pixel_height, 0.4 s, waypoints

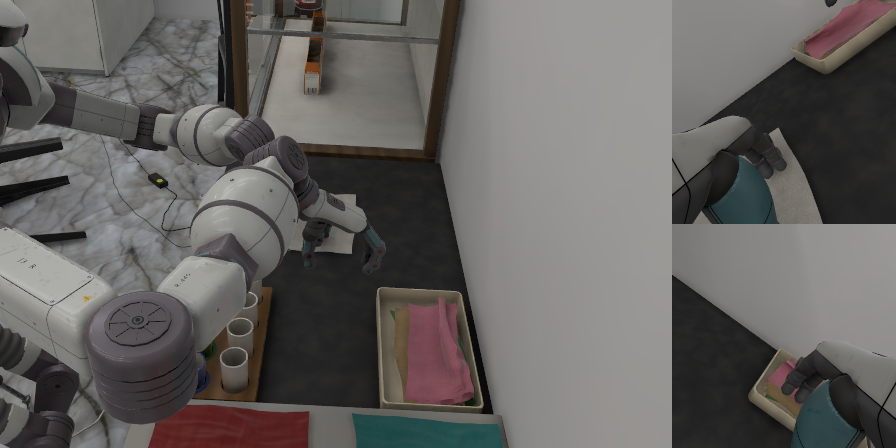R 45 782 968, 1 100 0, 100 -1 5, 88, tips 21 4 153, 30 112 154, 6 112 154. L -49 903 1208, -5 100 1, -99 -5 9, 88, tips 21 -4 153, 30 -112 155, 6 -113 155. Base. Camera 927, 3 58 81, 100 -5 0

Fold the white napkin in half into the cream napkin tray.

R325247123500500500501t500500500i500500500m500500500 L298211055500500498501t500500500i500500500m500501500 B500500500
